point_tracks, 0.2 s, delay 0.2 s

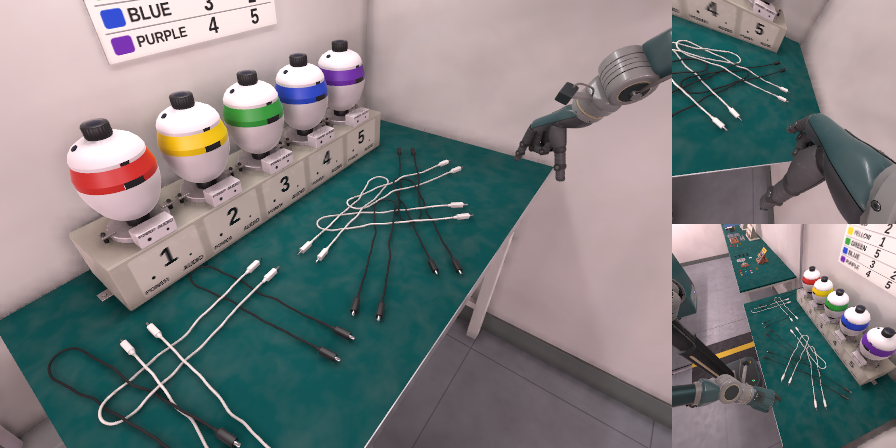R 433 -126 789, -1 86 51, -33 -48 81, 72, tips 15 -12 123, 15 106 124, 6 44 74, -10 40 66, -21 39 60. Base. Camera 538, -3 -78 -62
0: (554.4, 107.2, 0.728)
1: (554.2, 172.2, 0.752)
2: (521.1, 157.0, 0.826)
3: (0.015, -0.012, 0.123)
4: (0.015, 0.106, 0.124)
5: (0.006, 0.044, 0.074)
6: (-0.010, 0.040, 0.066)
7: (-0.021, 0.039, 0.060)
base: (0.000, 0.000, 0.000)

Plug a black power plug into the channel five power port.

0: (564.2, 105.9, 0.741)
1: (541.0, 168.2, 0.770)
2: (535.2, 153.3, 0.845)
4: (0.016, 0.106, 0.124)
